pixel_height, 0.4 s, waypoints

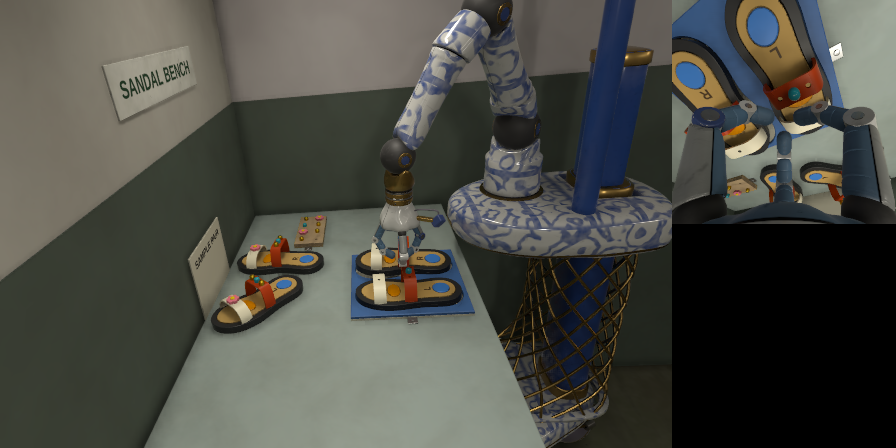R 102 537 877, -1 100 0, -86 -1 -51, 25, tips 0 -21 132, 17 10 132, -17 10 132. Base. Camera 638, -4 44 90, 100 9 0

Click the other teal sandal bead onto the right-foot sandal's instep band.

R358236096500481499501t500500499i500500500m500500500 B500500500
